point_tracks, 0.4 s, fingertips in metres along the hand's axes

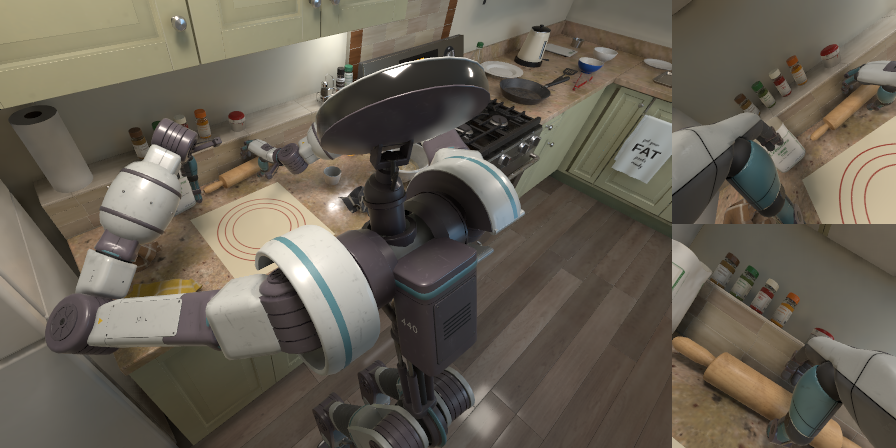R -327 -235 1383, -44 32 84, -60 -80 -1, 69, tips 21 13 153, 30 103 155, 6 103 154. L -449 -120 1077, -4 71 71, 60 59 -55, 119, tips 21 13 152, 30 -130 154, 6 -130 154. Base. Camera 1796, 4 -71 -71
0: (259.8, 148.0, 1.282)
1: (258.7, 172.3, 1.384)
2: (245.0, 154.0, 1.382)
3 thumb: (0.021, 0.013, 0.153)
4 index: (0.030, 0.103, 0.155)
5 middle: (0.006, 0.103, 0.154)
10: (177.7, 150.1, 0.993)
11: (196.9, 196.0, 1.039)
12: (180.3, 172.1, 1.116)
13 thumb: (0.021, 0.013, 0.152)
14 index: (0.030, -0.130, 0.154)
15 middle: (0.006, -0.130, 0.154)
base: (0.000, 0.000, 0.000)

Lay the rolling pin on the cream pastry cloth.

0: (260.2, 150.4, 1.291)
1: (258.8, 174.2, 1.393)
2: (245.2, 155.9, 1.391)
3 thumb: (0.022, 0.014, 0.153)
5 middle: (0.006, 0.102, 0.155)
10: (177.7, 150.1, 0.993)
11: (196.9, 195.9, 1.039)
12: (180.2, 172.1, 1.115)
